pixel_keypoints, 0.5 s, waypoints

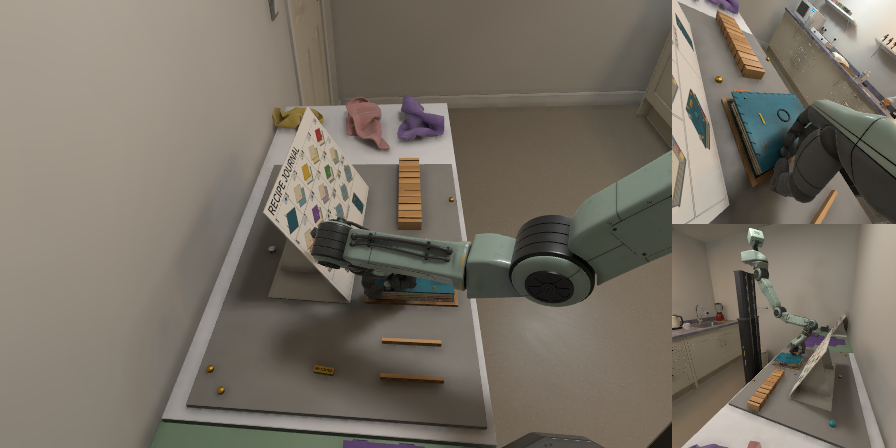R 117 141 980, 11 73 67, 85 -42 31, 13, tips 22 34 129, 23 78 130, 8 52 87, -13 49 78. Base. Camera 817, -8 -74 -67

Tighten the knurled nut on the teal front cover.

R552537500552599498553586506t500501500i500500500m500500502r500499501
